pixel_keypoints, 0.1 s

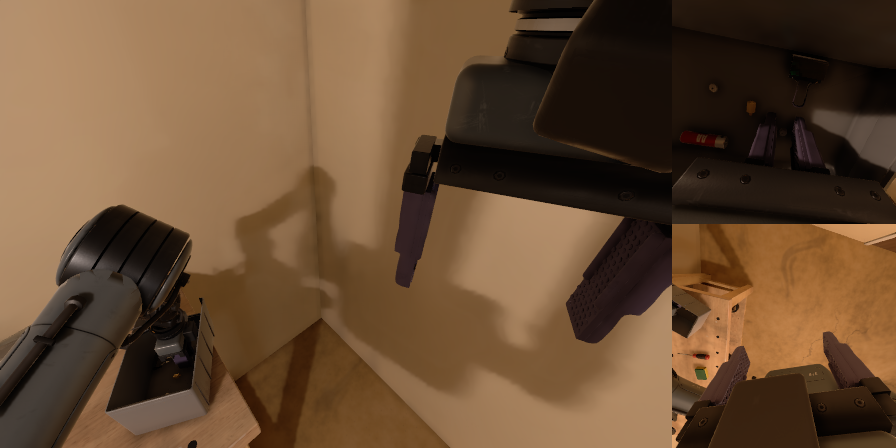R 99 38 178, 0 81 58, 92 23 -32, 94. L -379 336 700, -2 82 58, -27 -56 78, 22. Base. Camera 1578, 0 -81 -58

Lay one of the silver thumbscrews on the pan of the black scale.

R752274502 L336656502352685506349713497 B500500500
